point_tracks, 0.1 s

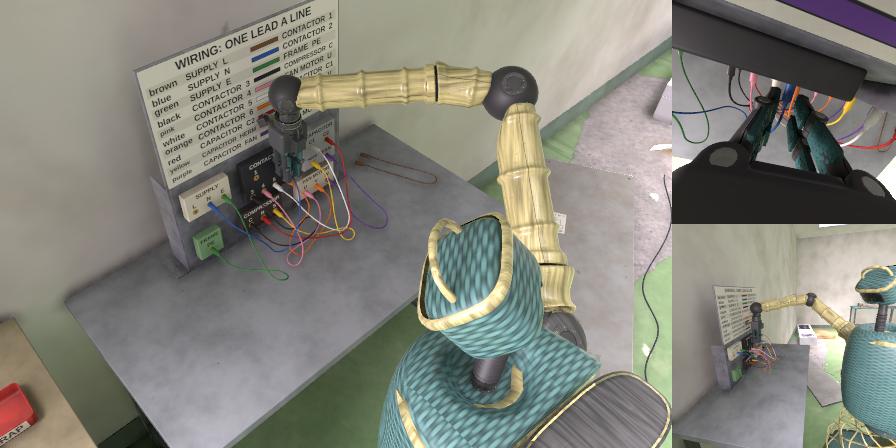R -120 -137 1488, -5 65 75, 74 -48 47, 21. Base. Camera 1193, 0 -70 -72
0: (287.1, 132.0, 1.398)
1: (281.2, 172.2, 1.479)
2: (293.7, 165.1, 1.498)
base: (0.000, 0.000, 0.000)

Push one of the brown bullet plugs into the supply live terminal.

0: (287.6, 129.3, 1.387)
1: (281.7, 169.9, 1.469)
2: (294.3, 162.8, 1.488)
